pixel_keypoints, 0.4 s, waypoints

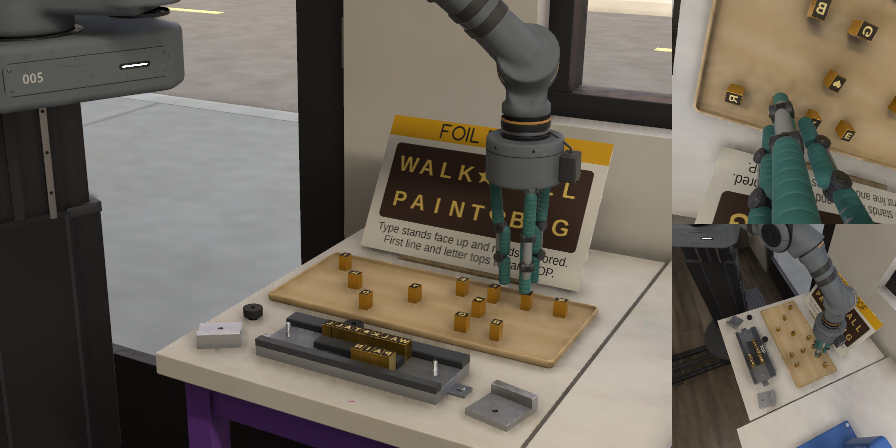R 251 72 1392, 3 94 33, -83 21 -51, 30. Camera 587, -1 -94 -34

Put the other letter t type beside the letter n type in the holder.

R686469505697587505670599505
